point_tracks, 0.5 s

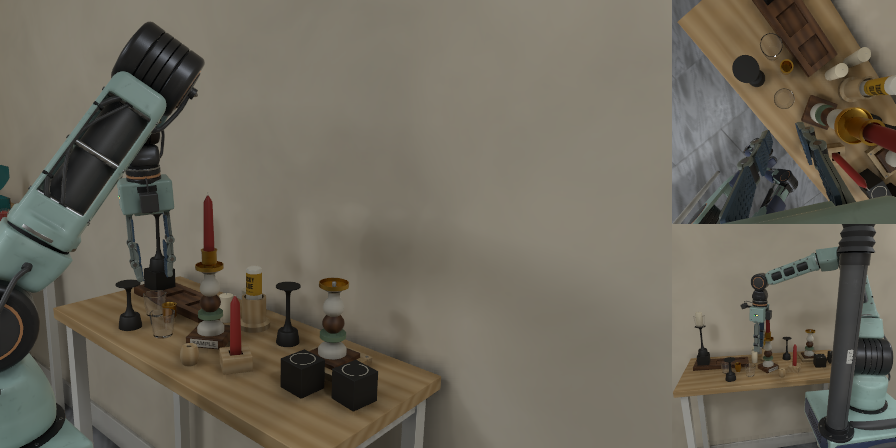R -366 87 1145, 0 95 31, 90 -14 41, 43. Base. Camera 517, 3 -98 -22
0: (146.4, 209.1, 1.108)
1: (136.2, 269.1, 1.132)
2: (168.7, 263.8, 1.158)
base: (0.000, 0.000, 0.000)

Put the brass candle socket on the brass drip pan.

0: (162.3, 212.6, 1.236)
1: (151.8, 268.4, 1.242)
2: (178.1, 262.8, 1.285)
